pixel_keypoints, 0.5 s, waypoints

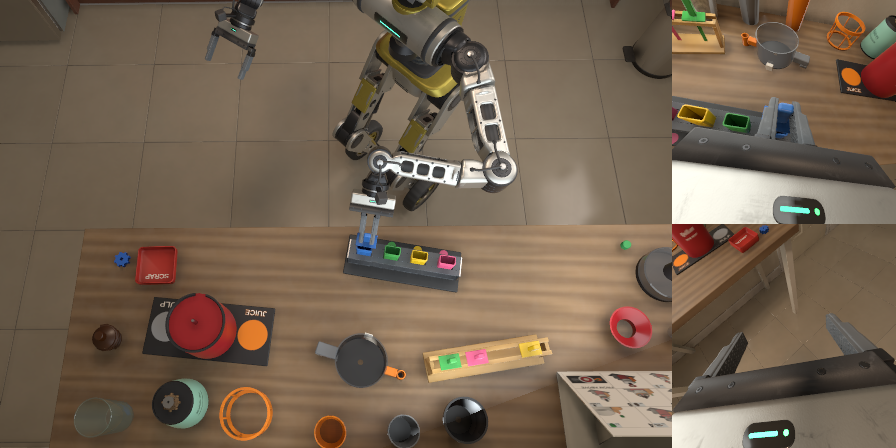R -325 -464 1546, -43 83 36, -83 -52 19, 110. L 80 38 1365, -14 95 30, -98 -17 7, 17. Base. Camera 2288, -1 -34 -94

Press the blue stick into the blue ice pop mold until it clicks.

R404204500 L536465537524527535534530536 B500500500
